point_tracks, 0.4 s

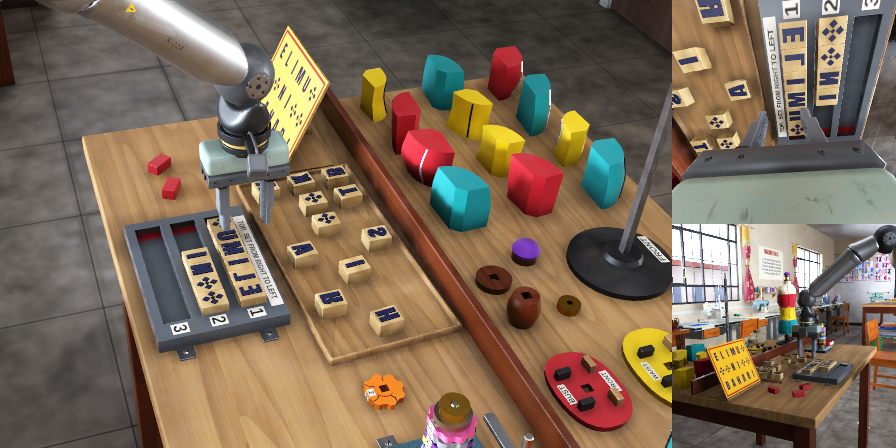R -126 -10 1269, -5 79 62, -94 17 -30, 47. Base. Camera 1643, 5 -78 -62
0: (243.4, 143.0, 1.195)
1: (267.3, 211.5, 1.279)
2: (220.8, 219.8, 1.259)
base: (0.000, 0.000, 0.000)

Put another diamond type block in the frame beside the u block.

0: (307.2, 128.3, 1.237)
1: (326.5, 195.0, 1.322)
2: (282.5, 203.2, 1.302)
